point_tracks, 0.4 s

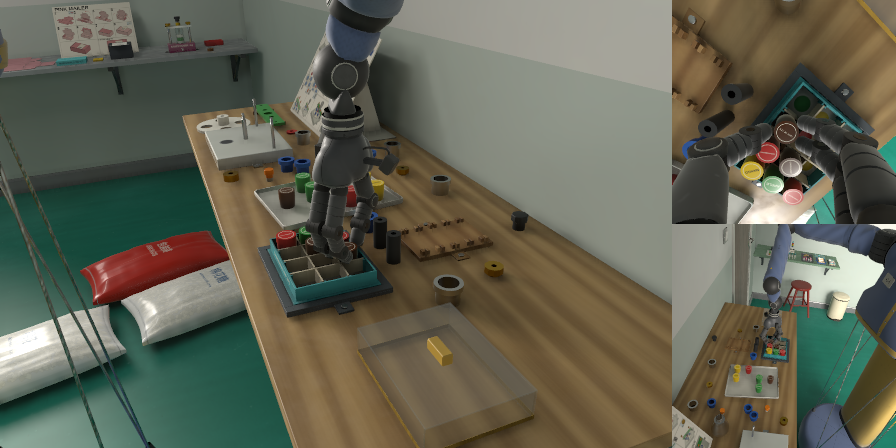R 18 27 845, 4 89 45, -58 39 -72, 31, tips 0 -27 177, 15 27 178, -15 27 179. Camera 460, -4 -89 -45
0: (343.8, 169.0, 0.791)
1: (355.5, 233.4, 0.864)
2: (337.3, 246.8, 0.827)
3: (0.000, -0.027, 0.177)
4: (0.015, 0.027, 0.178)
5: (-0.015, 0.027, 0.179)

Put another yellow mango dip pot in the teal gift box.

0: (343.5, 153.6, 0.783)
1: (355.7, 219.6, 0.856)
2: (336.5, 233.2, 0.818)
3: (0.000, -0.029, 0.177)
4: (0.015, 0.028, 0.178)
5: (-0.015, 0.028, 0.179)
